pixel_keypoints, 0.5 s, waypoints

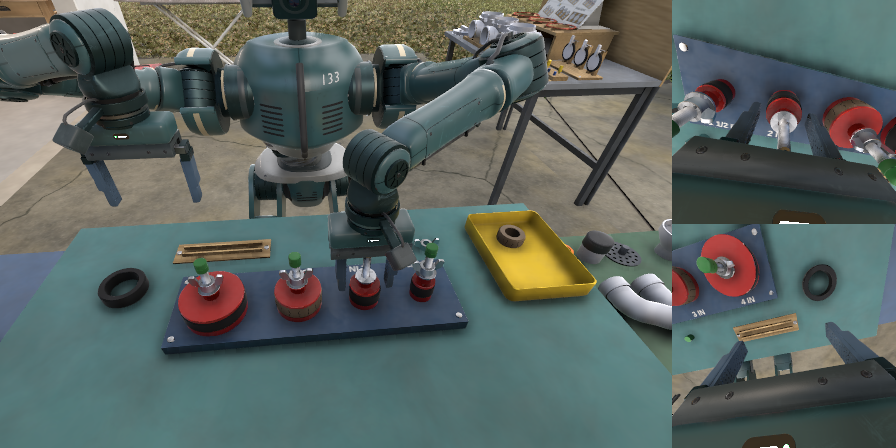R -275 -44 517, -1 77 64, -100 6 -8, 110. L 45 87 529, -1 76 65, -99 6 -8, 63. Base. Camera 473, 1 -76 -65

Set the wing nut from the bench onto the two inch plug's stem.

R289342500363452500275458500 L546440457511542463568537464 B500500500
